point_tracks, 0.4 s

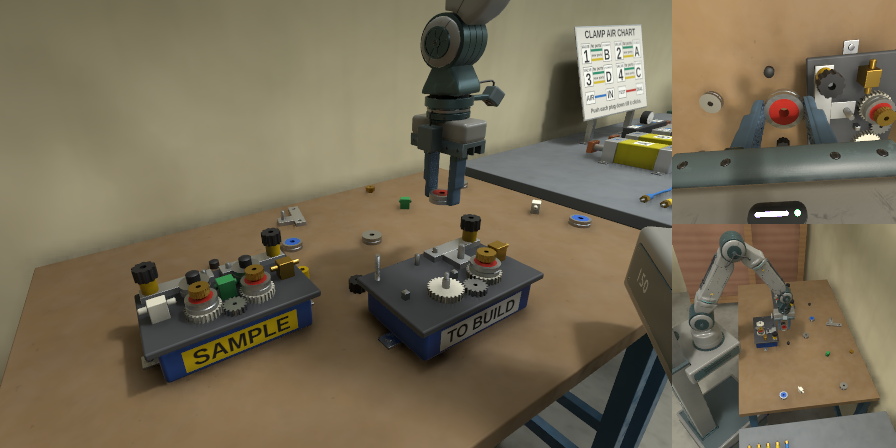R 173 -51 619, 5 90 42, 50 34 -79, 39. Base. Camera 359, -5 -91 -42
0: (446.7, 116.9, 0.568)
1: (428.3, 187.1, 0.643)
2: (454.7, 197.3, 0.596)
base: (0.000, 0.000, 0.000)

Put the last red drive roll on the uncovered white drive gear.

0: (453.0, 133.4, 0.476)
1: (433.3, 214.5, 0.546)
2: (459.5, 226.4, 0.507)
